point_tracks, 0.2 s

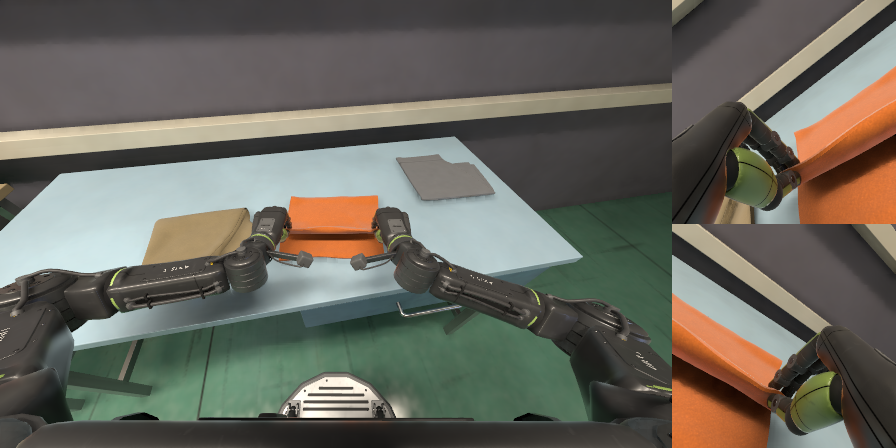R 112 9 615, -8 14 99, -4 -99 14, 0, tips 16 34 123, 21 49 125, 5 47 125, -12 47 122, -28 49 109. L -135 8 613, 5 15 99, -2 99 -15, 0, tips 16 -33 124, 21 -47 125, 5 -47 125, -13 -47 122, -28 -49 109. Base. Head 0 49. Camera 1377, 0 -66 -75
0: (389.5, 219.5, 0.497)
1: (375.9, 229.9, 0.614)
2: (375.4, 222.7, 0.617)
3: (0.016, 0.034, 0.123)
4: (0.021, 0.049, 0.125)
5: (0.005, 0.047, 0.125)
6: (-0.012, 0.047, 0.122)
7: (-0.028, 0.049, 0.109)
10: (271.2, 218.4, 0.495)
11: (285.5, 229.5, 0.612)
12: (285.9, 222.2, 0.615)
13: (0.016, -0.033, 0.124)
14: (0.021, -0.047, 0.125)
15: (0.005, -0.047, 0.125)
16: (-0.013, -0.047, 0.122)
17: (-0.028, -0.049, 0.109)
base: (0.000, 0.000, 0.000)
head: (0.001, 0.850)

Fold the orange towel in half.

0: (388.7, 230.5, 0.505)
1: (375.5, 236.5, 0.624)
2: (375.1, 229.3, 0.625)
3: (0.020, 0.069, 0.105)
4: (0.018, 0.025, 0.112)
5: (0.005, 0.035, 0.119)
7: (-0.028, 0.050, 0.109)
10: (272.5, 229.9, 0.503)
11: (286.2, 236.3, 0.621)
12: (286.5, 229.1, 0.623)
13: (0.021, -0.072, 0.103)
14: (0.018, -0.026, 0.113)
15: (0.005, -0.035, 0.119)
head: (0.003, 0.850)
